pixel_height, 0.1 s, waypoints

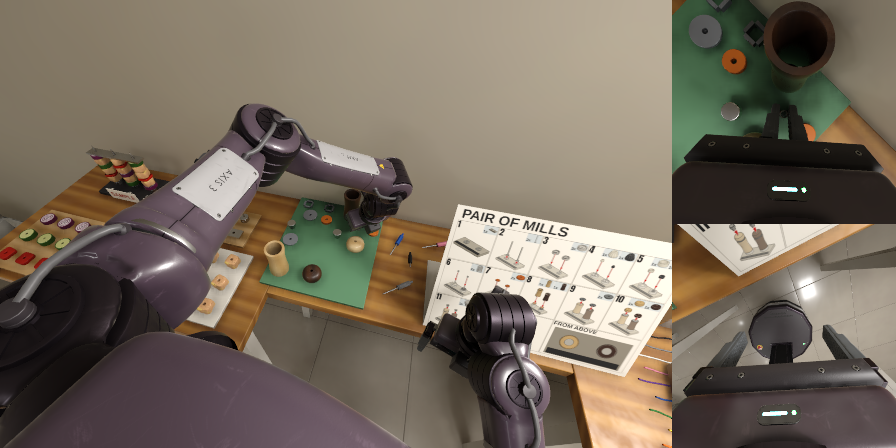R 221 587 154, 0 100 0, 84 0 -55, 110. L 67 649 551, -18 89 42, 92 0 39, 12. Base. Head 33 49. Camera 677, 0 76 65, 100 0 0

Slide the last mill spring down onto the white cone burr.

R452362090 L358224029500501500498 B500500500 E498501
